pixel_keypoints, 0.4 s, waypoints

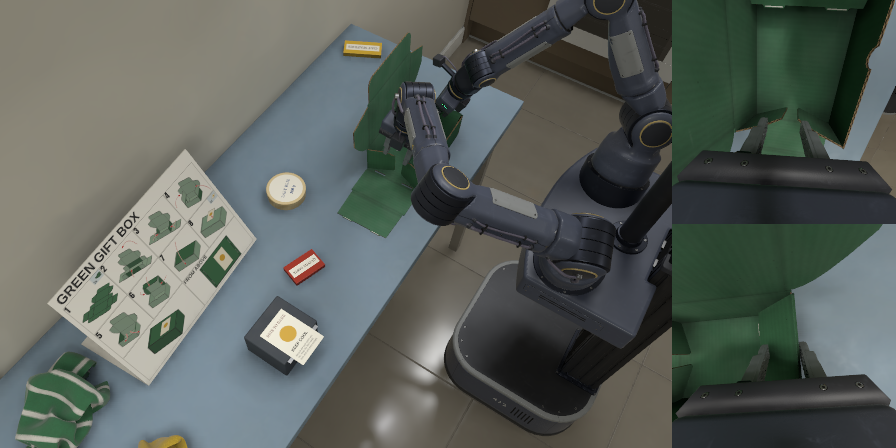R 261 -304 1624, -39 29 87, 53 -71 47, 43. L 155 -177 1524, -10 46 88, 84 51 -17, 46. Base. Camera 1284, 0 -53 -85

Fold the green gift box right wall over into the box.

R618313519590351522598335516 L568356506572410505547389506 B500500500
